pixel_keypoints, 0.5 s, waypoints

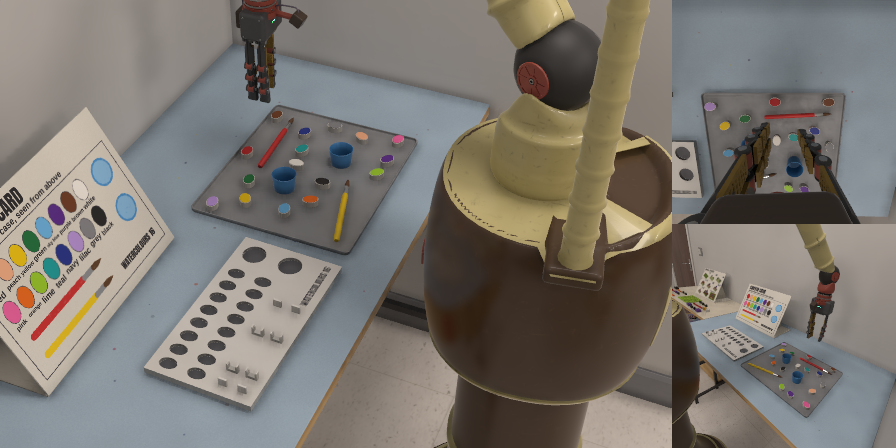R -143 -280 2031, 0 76 65, 35 -60 72, 42. Base. Camera 1284, 1 -76 -65

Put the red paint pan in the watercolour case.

R406251519402339519415316518 B500500500
